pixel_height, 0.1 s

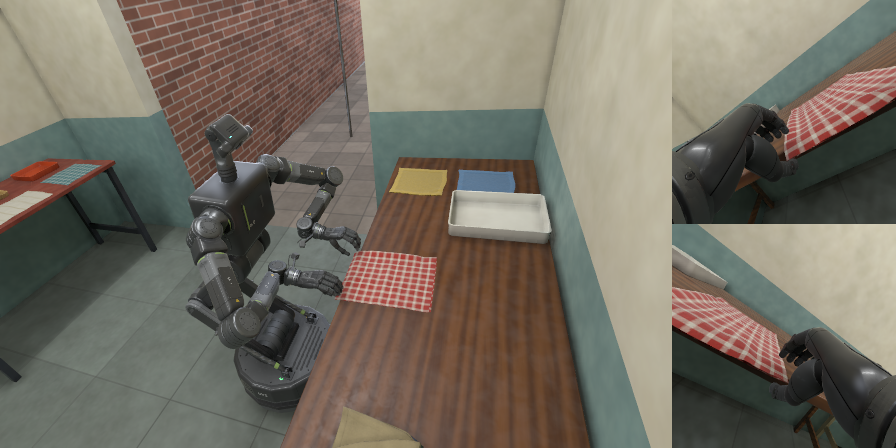R -135 966 937, 64 75 -16, 71 -66 -24, 44, tips 15 17 124, 21 76 125, 4 77 125, -13 77 122, -27 79 109. L -65 965 1153, 61 75 -25, -72 66 23, 44, tips 15 -18 124, 21 -76 126, 4 -77 125, -13 -77 122, -28 -79 109. Base. Camera 986, -8 58 81, 99 13 0

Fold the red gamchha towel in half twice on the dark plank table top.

R334290015495500483501t500501500i500500500r500499500l500500500 L351250015494500483499t500499500i500500499m500501500r500500500l500500500
